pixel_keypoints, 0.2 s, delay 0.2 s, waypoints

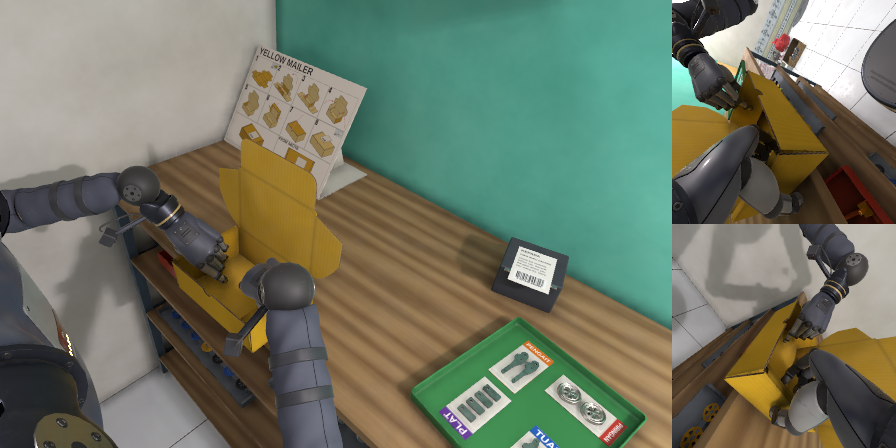R -112 149 823, 21 52 83, -74 -48 48, 20, tips 15 22 124, 15 72 125, 7 43 72, -10 40 64, -21 39 57. L -254 93 937, 19 50 84, -72 -51 46, 39, tips 14 -9 124, 13 -82 125, 6 -44 71, -9 -41 63, -21 -39 57. Base. Camera 1501, 6 -79 -61

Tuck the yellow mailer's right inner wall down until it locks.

R409581522443633513435624504t502508499i501494499m500500500r500500500l500500500 L352532509370560507385582512t501498500i502501501m500500500r500501501l500500501 B500500500
